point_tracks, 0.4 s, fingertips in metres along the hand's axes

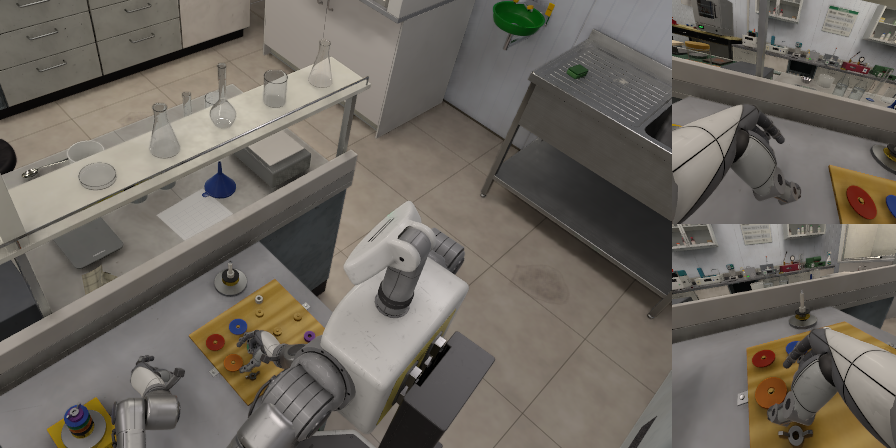R -273 382 1615, -73 53 42, -17 -75 64, 42, tips 12 11 134, 16 91 135, 6 47 80, -11 44 71. L -465 380 1506, 16 -1 99, 92 35 -15, 45, tips 12 -9 134, 16 -93 136, 7 -47 81, -11 -43 72. Camera 1523, 13 -66 -74
0: (269.0, 336.7, 1.564)
1: (241.3, 364.8, 1.595)
2: (239.9, 345.6, 1.634)
3 thumb: (0.012, 0.011, 0.134)
4 index: (0.016, 0.091, 0.135)
5 middle: (0.006, 0.047, 0.080)
6 ring: (-0.011, 0.044, 0.071)
10: (140.1, 376.3, 1.388)
11: (173.3, 368.7, 1.501)
12: (152.2, 359.4, 1.511)
13 thumb: (0.012, -0.009, 0.134)
14 index: (0.016, -0.093, 0.136)
15 middle: (0.007, -0.047, 0.081)
16 ring: (-0.011, -0.043, 0.072)

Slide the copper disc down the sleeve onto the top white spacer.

0: (263.9, 339.8, 1.572)
1: (236.5, 367.7, 1.603)
2: (235.2, 348.5, 1.642)
4 index: (0.016, 0.090, 0.135)
6 ring: (-0.011, 0.044, 0.070)
10: (140.0, 376.5, 1.388)
11: (173.2, 368.8, 1.501)
12: (152.2, 359.5, 1.511)
